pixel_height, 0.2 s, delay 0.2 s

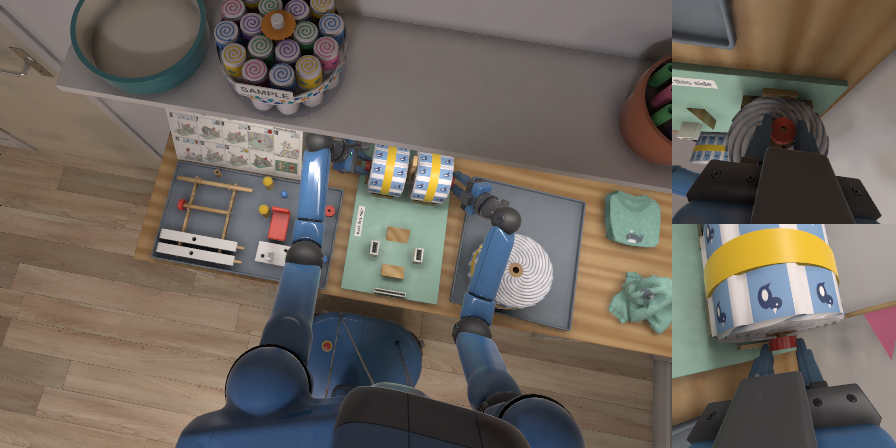R 369 1219 411, -39 60 70, 12 -72 68, 34. L 87 1219 462, 59 80 -1, 17 -12 98, 34. Base. Camera 1312, 0 98 22, 100 0 0

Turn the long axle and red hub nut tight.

R454180094447501510494 L363165093575501486495 B500500500
